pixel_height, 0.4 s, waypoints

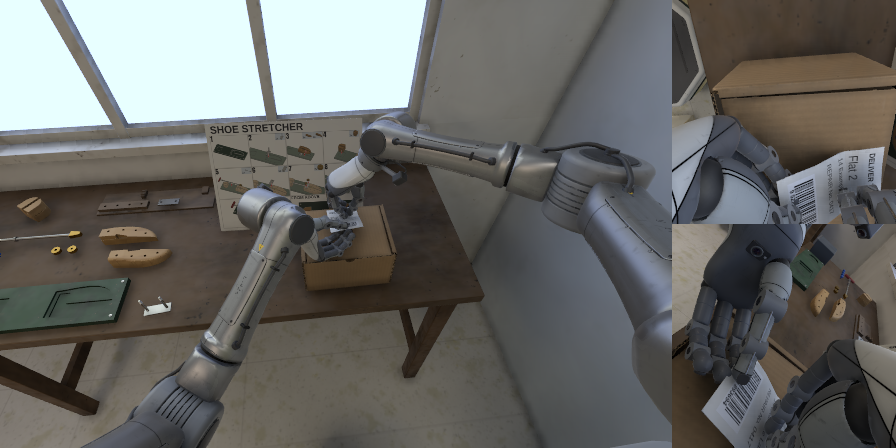R 27 595 559, 8 99 7, -99 9 -12, 0, tips 18 45 134, 25 57 135, 6 54 135, -11 55 132. L 17 581 492, 79 25 56, 9 -95 29, 0, tips 18 -47 133, 24 -62 134, 6 -57 135, -12 -57 131. Base. Head -7 49. Camera 753, 0 75 66, 100 0 0

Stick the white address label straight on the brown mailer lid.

R346216142500500500501t500502500i500499500m500499500 L343227173t499494498i499502499m500504498r500500500
